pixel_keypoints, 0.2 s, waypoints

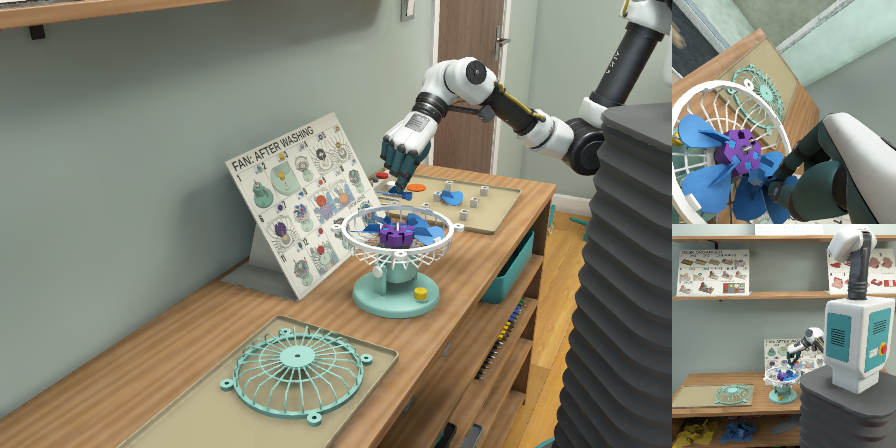R 123 -73 1174, -27 88 39, -47 24 -85, 0, tips 15 40 124, 16 53 125, 7 46 63, -10 43 56, -22 42 51. Base. Camera 627, -2 -91 -41

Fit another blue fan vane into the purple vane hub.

R577358482559448476557452474t501511496i502488495m500499501r500500500l500500500 B500499500
